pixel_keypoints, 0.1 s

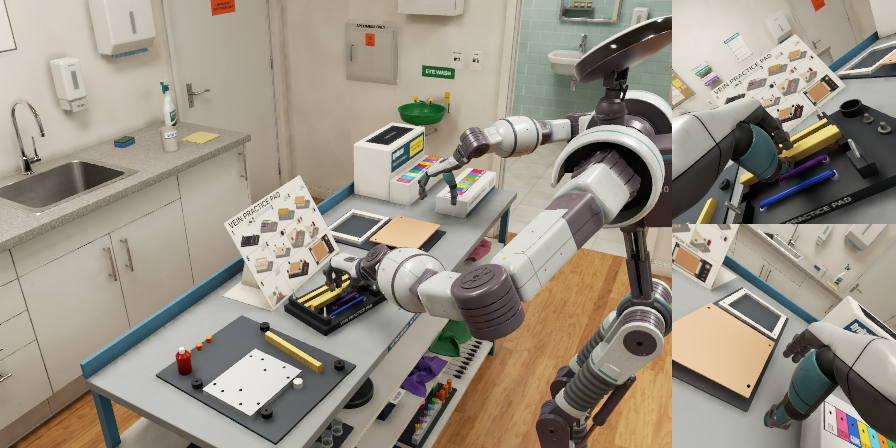R 375 -97 2198, 3 90 44, -85 -21 49, 100, tips 22 -2 153, 30 119 155, 6 119 154. L 11 191 1766, -22 73 65, 68 59 -43, 11, tips 22 -42 153, 34 -72 155, 9 -73 154. Base. Camera 1023, -3 -90 -44

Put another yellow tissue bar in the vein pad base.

R602413500614464501586456499t500500500m500499500 L509551506504600504500594502t502488497i499506498m500504498 B500500500
